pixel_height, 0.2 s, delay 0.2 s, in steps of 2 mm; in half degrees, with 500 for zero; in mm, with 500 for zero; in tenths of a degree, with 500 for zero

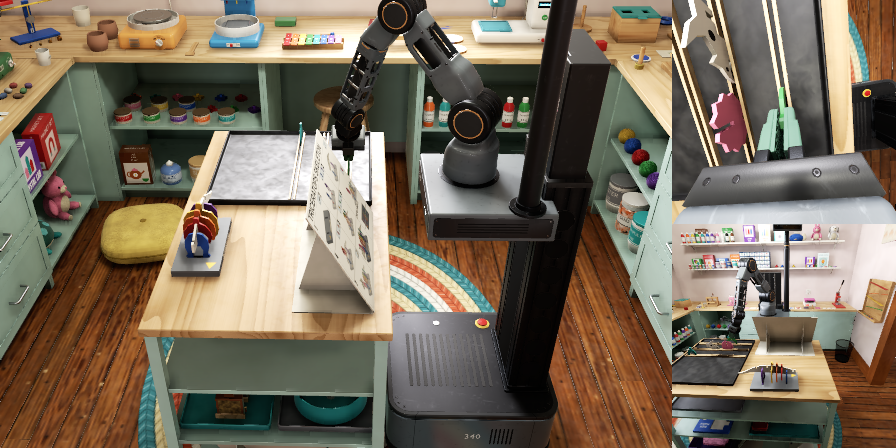R 28 1013 1871, 2 90 44, 100 0 -3, 5. Base. Camera 1879, -1 56 83, 100 1 0

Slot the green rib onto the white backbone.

R347148441500500500498
